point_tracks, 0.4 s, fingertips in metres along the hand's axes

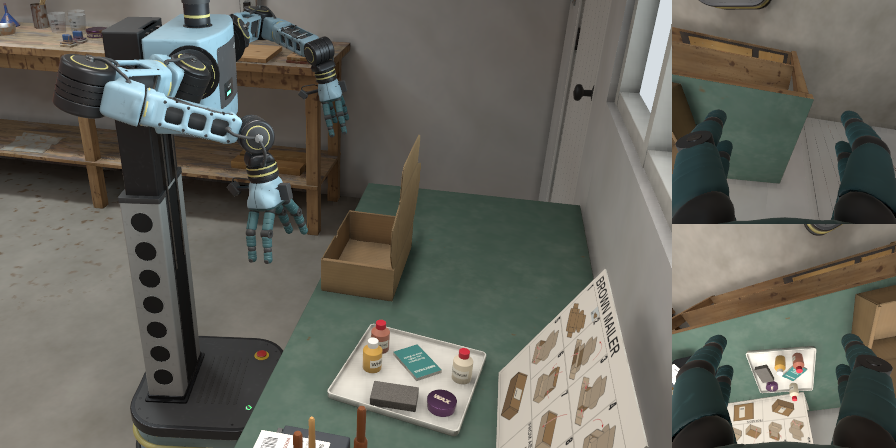R -114 35 1319, 17 92 36, 47 -40 78, 112, tips 18 -66 131, 19 66 131, -19 67 131, -19 -66 131. L 9 -294 1962, 26 88 41, 7 -44 90, 112, tips 18 66 131, 19 -66 131, -19 -66 131, -19 66 131. Base. Camera 1619, 1 -89 -46
0: (264.7, 184.0, 1.276)
1: (258.9, 255.2, 1.268)
2: (294.8, 227.1, 1.371)
3 thumb: (0.018, -0.066, 0.131)
4 index: (0.019, 0.066, 0.131)
5 middle: (-0.019, 0.067, 0.131)
6 ring: (-0.019, -0.066, 0.131)
10: (327.4, 84.2, 1.913)
11: (339.4, 116.7, 2.021)
12: (336.6, 130.3, 1.903)
13 thumb: (0.018, 0.066, 0.131)
14 index: (0.019, -0.066, 0.131)
15 middle: (-0.019, -0.066, 0.131)
16 ring: (-0.019, 0.066, 0.131)
base: (0.000, 0.000, 0.000)

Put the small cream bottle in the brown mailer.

0: (264.9, 184.3, 1.275)
1: (259.1, 255.5, 1.267)
2: (295.0, 227.4, 1.371)
5 middle: (-0.019, 0.066, 0.131)
10: (327.6, 84.3, 1.912)
11: (339.6, 116.8, 2.020)
12: (336.8, 130.4, 1.903)
base: (-0.003, -0.107, 0.186)
